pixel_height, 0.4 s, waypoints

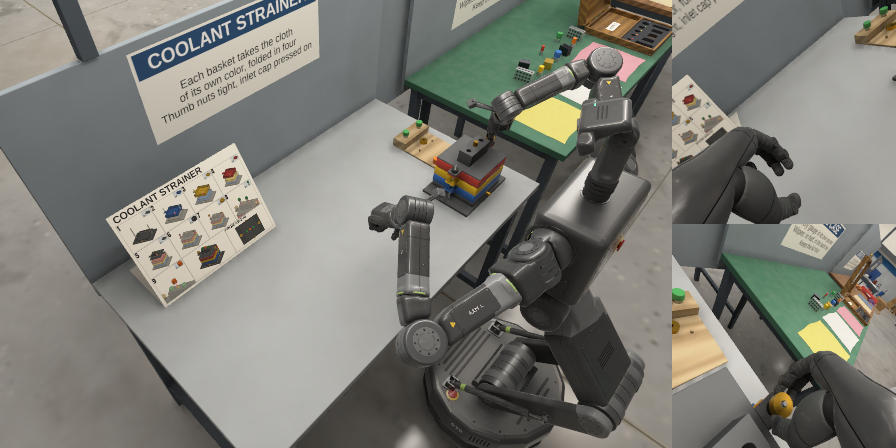R 524 1030 1299, -1 100 0, 35 0 94, 20, tips 14 29 124, 24 65 125, 5 64 125, -10 43 56, -22 41 51. L 149 1025 875, 7 100 6, 60 0 -80, 28, tips 15 -25 124, 24 -68 125, 6 -69 125, -10 -40 66, -22 -39 59. Base. Camera 1188, 0 75 66, 100 0 0

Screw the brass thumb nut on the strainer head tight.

R489136157500536500485t508527490i498487496m500489495r500500500l500500500 L387230163500500500501t500500500i500501500m500501500r500500500l501500499 B500500500
